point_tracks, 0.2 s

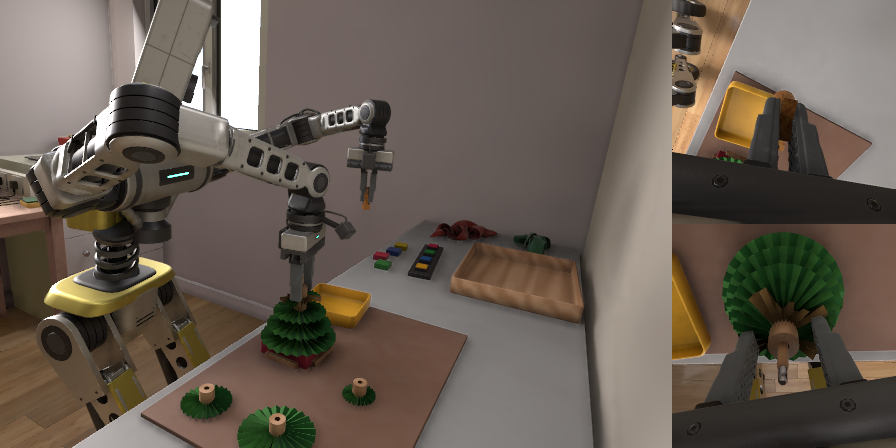R -65 122 808, -7 96 26, -28 23 -93, 46. L 79 -70 1094, -8 96 26, 98 12 -17, 9. Base. Camera 471, 7 -96 -26
0: (304.1, 226.8, 0.777)
1: (306.5, 281.5, 0.839)
2: (294.1, 294.4, 0.777)
10: (370.5, 148.6, 1.063)
11: (371.6, 196.4, 1.091)
12: (360.4, 195.2, 1.096)
base: (0.000, 0.000, 0.000)

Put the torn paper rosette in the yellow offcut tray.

0: (303.9, 226.7, 0.777)
1: (304.2, 283.7, 0.827)
2: (296.5, 291.7, 0.789)
10: (370.6, 148.6, 1.063)
11: (371.5, 196.5, 1.091)
12: (360.6, 195.3, 1.096)
